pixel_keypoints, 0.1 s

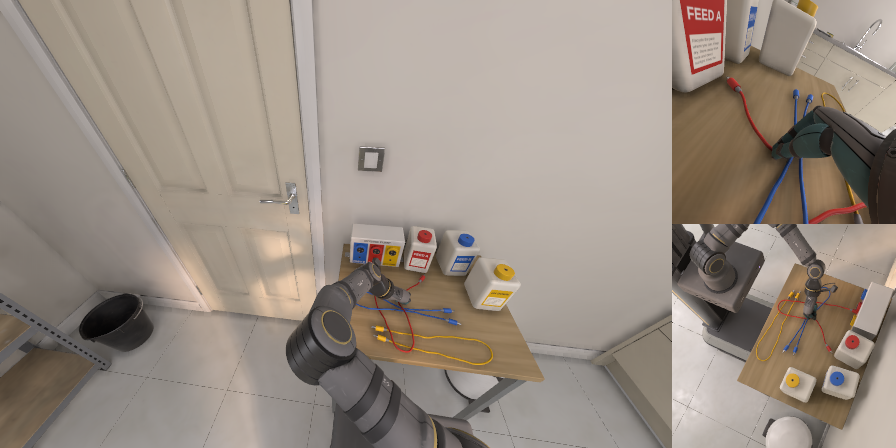R 215 261 774, 13 53 84, 93 22 -28, 0, tips 11 36 106, 14 42 105, 5 38 53. Base. Camera 699, 0 -78 -62

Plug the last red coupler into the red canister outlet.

R557604484551617486557619486t503513496i502489496m500500500 B500500500
